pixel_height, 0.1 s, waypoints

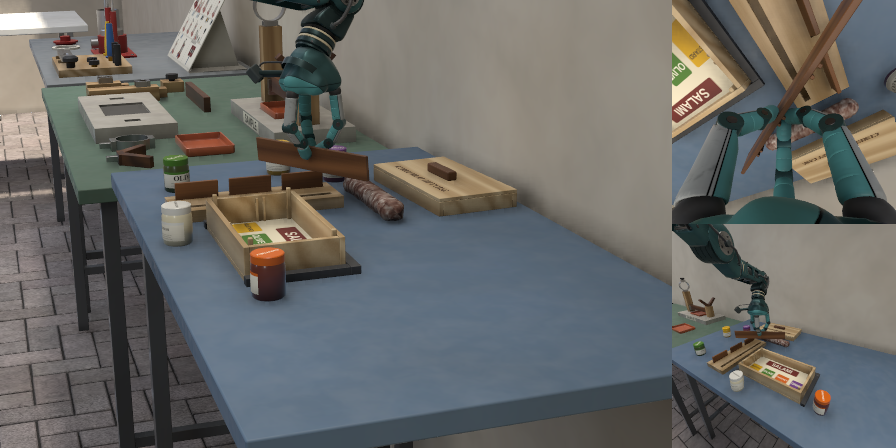R -43 385 1757, 2 100 1, 70 -2 72, 5, tips 0 -15 153, 8 4 150, -8 4 150. Base. Camera 491, -1 28 96, 100 2 0

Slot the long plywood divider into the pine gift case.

R317148107501528499520t500535475i477479477m523479478
